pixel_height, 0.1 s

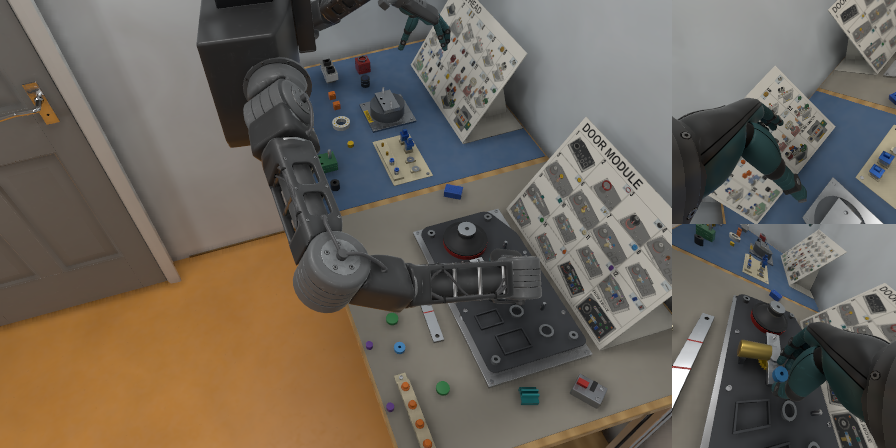R 265 1007 639, 0 100 1, 19 -1 98, 29, tips 15 25 124, 23 68 126, 6 69 125, -10 40 66. L 172 843 1312, 0 100 0, -100 0 9, 96, tips 15 12 123, 21 -106 124, 4 -106 125, -13 -107 122. Base. Camera 1097, -6 77 64, 100 8 0

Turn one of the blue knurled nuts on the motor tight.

R495285090499442501501t500500500i500500500m500501500r500500500 L422045254
